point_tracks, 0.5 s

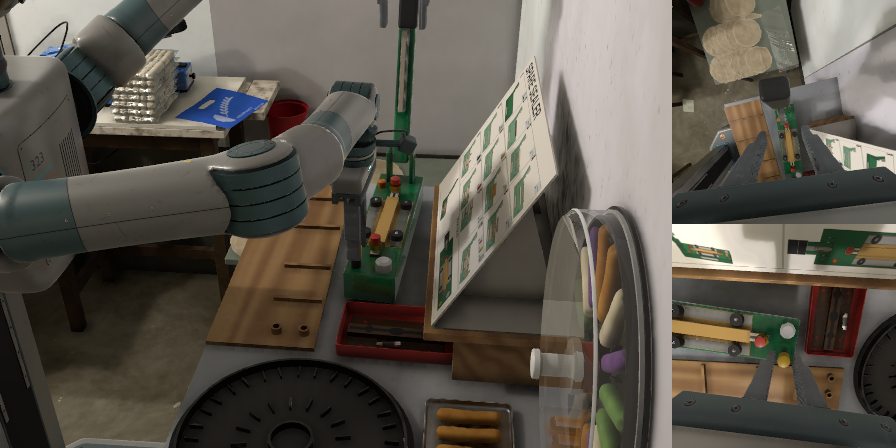R 34 38 1379, 3 85 53, -23 52 -82, 31. L 123 -372 1490, 3 84 53, 97 9 -21, 60. Base. Camera 870, -3 -85 -53
0: (353.8, 183.4, 1.315)
1: (358.2, 237.2, 1.400)
2: (352.0, 253.6, 1.358)
10: (403.1, -47.5, 1.426)
11: (424.1, 20.5, 1.482)
12: (380.5, 18.6, 1.498)
base: (0.000, 0.000, 0.000)

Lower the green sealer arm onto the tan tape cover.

0: (350.3, 166.1, 1.296)
1: (355.1, 221.7, 1.380)
2: (348.7, 237.8, 1.339)
10: (403.2, -47.3, 1.426)
11: (424.2, 20.7, 1.482)
12: (380.6, 18.8, 1.499)
